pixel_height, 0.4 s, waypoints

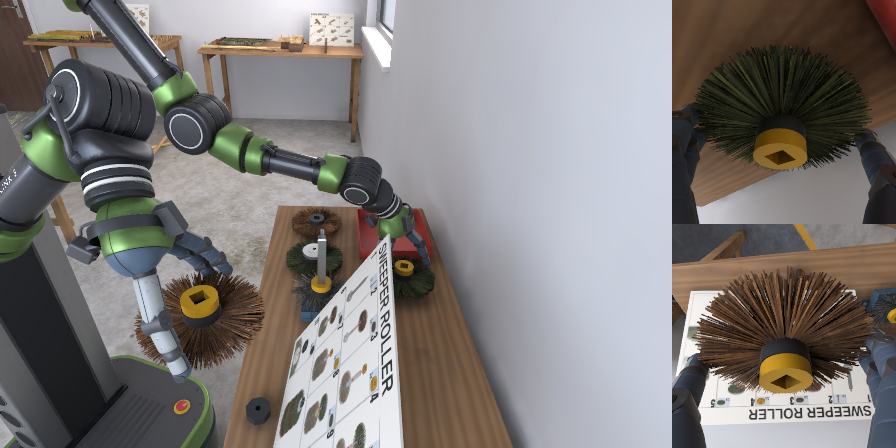R -144 328 322, 37 93 0, -2 0 100, 126, tips 0 -76 145, 12 75 146, -12 75 146. L 166 553 670, 22 93 -30, 80 0 60, 126, tips 0 73 145, 12 -77 145, -12 -76 145. Base. Camera 601, 2 54 84, 100 -3 0

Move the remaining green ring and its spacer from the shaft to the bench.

R199309273500500500493t500519506i500487504m500484505 L402281022500500498491t500482505i500514505m500516505 B500500500
